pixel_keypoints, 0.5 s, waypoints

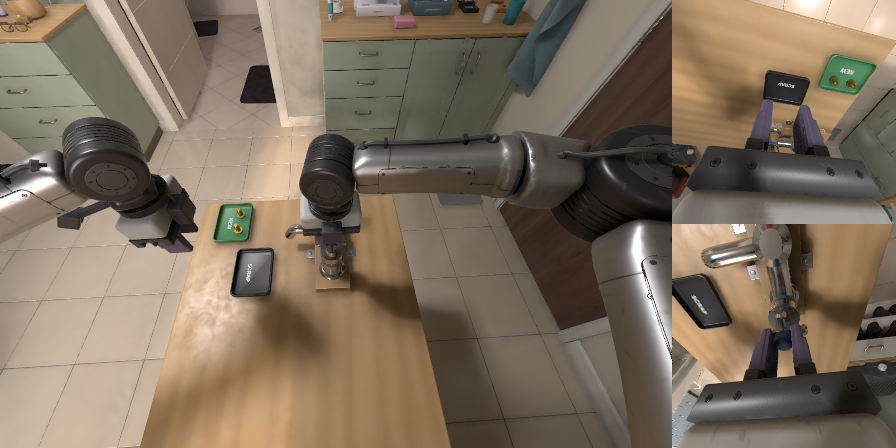R -9 25 499, 0 55 83, 100 -6 4, 20. L -264 22 449, 0 55 83, -7 -83 55, 28. Base. Camera 591, 0 -56 -83

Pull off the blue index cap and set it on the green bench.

R493447466489512474500511472 B500500500
